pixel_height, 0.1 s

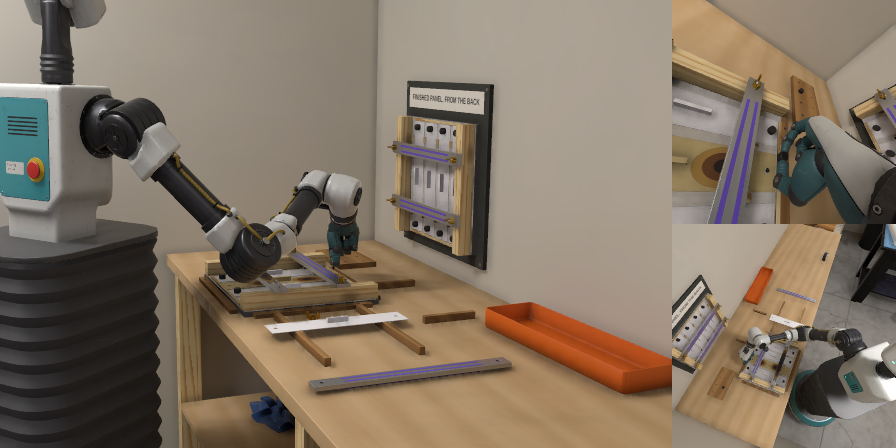R 3 475 2035, 0 100 0, -1 0 100, 4, tips 17 34 106, 21 59 109, 7 45 63, -10 43 55, -22 42 50. Base. Camera 509, 0 18 98, 100 -1 0

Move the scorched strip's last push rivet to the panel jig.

R339261035500514499496t501507496i499490493m500500500r500500500l501500500 B500500500
